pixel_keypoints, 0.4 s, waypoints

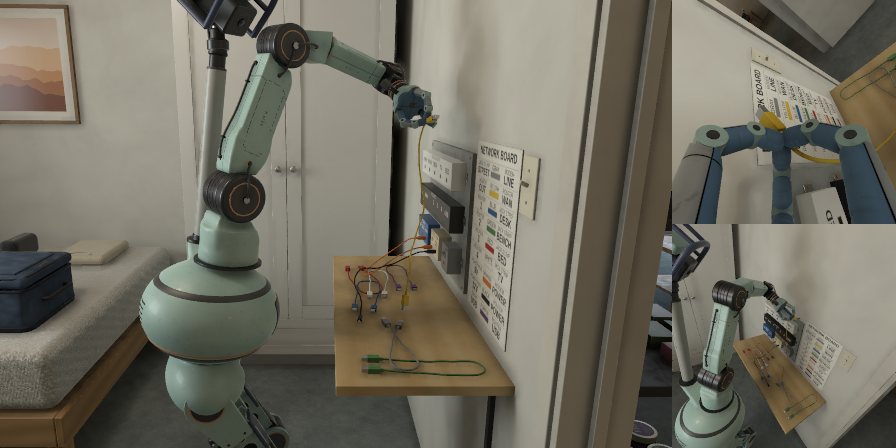R 228 -253 1249, 33 63 -70, -17 77 61, 0, tips 0 -8 131, 8 2 133, -8 2 133. Base. Camera 1344, 1 -97 -23

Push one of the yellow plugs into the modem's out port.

R542377581560404585558417588t500509493i481492483m519492483 B500500500
